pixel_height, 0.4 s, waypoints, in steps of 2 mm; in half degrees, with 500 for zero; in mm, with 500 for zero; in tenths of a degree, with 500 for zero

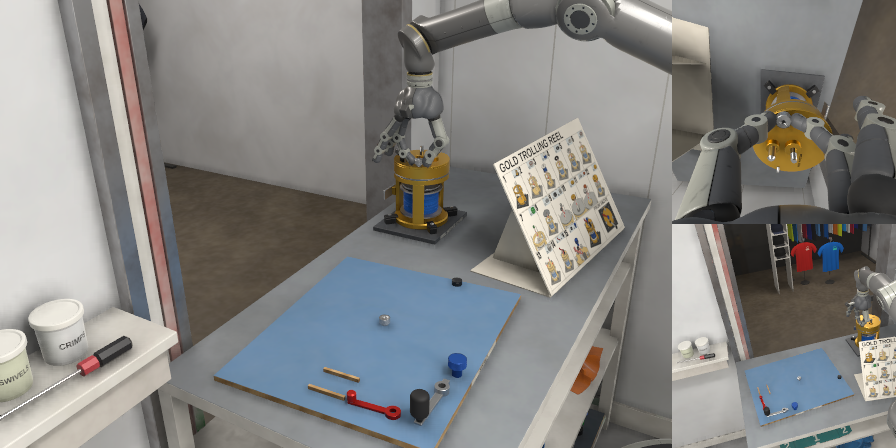R 179 516 1507, 0 100 0, -86 0 51, 17, tips 0 -22 176, 30 98 175, 0 18 178, -30 95 176. Base. Camera 1522, -2 41 91, 100 4 0

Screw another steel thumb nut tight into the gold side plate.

R418156503500461500508t500497500i500500500m500503500r500500500 B500500500
